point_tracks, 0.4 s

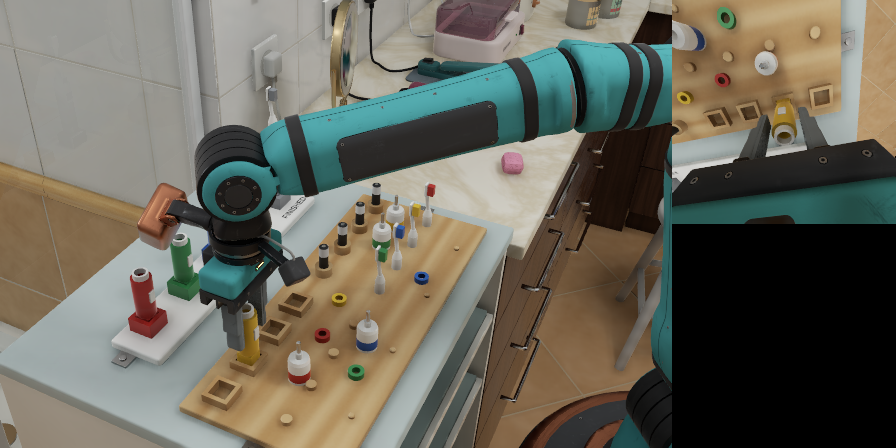R -110 128 981, -1 81 58, -45 52 -73, 40. Camera 735, 1 -82 -58
0: (240.0, 249.2, 0.911)
1: (258.4, 311.8, 1.003)
2: (232.7, 341.5, 0.959)

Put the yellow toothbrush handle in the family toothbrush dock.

0: (239.9, 249.7, 0.911)
1: (250.0, 321.9, 0.988)
2: (241.4, 331.8, 0.973)
